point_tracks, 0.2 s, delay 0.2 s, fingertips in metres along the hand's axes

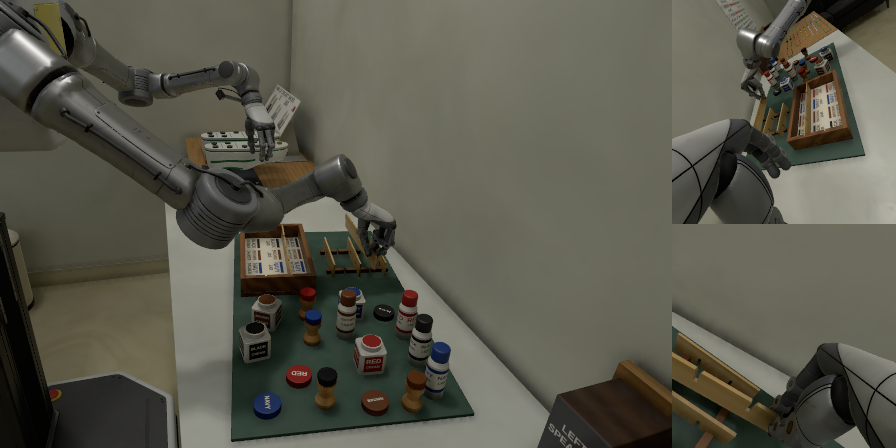R 92 67 1129, -6 90 43, 98 -2 19, 0, tips 17 40 134, 25 54 136, 6 56 134, -11 45 62. L -241 -219 1412, -8 90 43, -63 -37 68, 60, tips 12 -13 134, 26 -89 136, 7 -89 135, -11 -44 71. Base. Camera 636, 7 -90 -43
0: (377.4, 205.5, 1.077)
1: (368.4, 250.3, 1.127)
2: (376.3, 250.0, 1.130)
3 thumb: (0.017, 0.040, 0.134)
4 index: (0.025, 0.054, 0.136)
5 middle: (0.006, 0.056, 0.134)
6 ring: (-0.011, 0.045, 0.062)
10: (257.1, 112.9, 1.361)
11: (250.3, 148.6, 1.439)
12: (263.7, 155.5, 1.385)
13 thumb: (0.012, -0.013, 0.134)
14 index: (0.026, -0.089, 0.136)
15 middle: (0.007, -0.089, 0.135)
16 ring: (-0.011, -0.044, 0.071)
base: (0.000, 0.000, 0.000)

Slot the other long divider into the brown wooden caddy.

0: (339.7, 191.2, 1.043)
1: (332.8, 238.0, 1.093)
2: (341.0, 237.6, 1.097)
3 thumb: (0.019, 0.061, 0.126)
4 index: (0.024, 0.047, 0.132)
5 middle: (0.006, 0.050, 0.131)
6 ring: (-0.011, 0.046, 0.060)
10: (257.0, 112.8, 1.361)
11: (250.2, 148.4, 1.439)
12: (263.7, 155.4, 1.385)
13 thumb: (0.013, -0.013, 0.134)
14 index: (0.026, -0.089, 0.135)
16 ring: (-0.011, -0.044, 0.072)
base: (0.000, 0.000, 0.001)
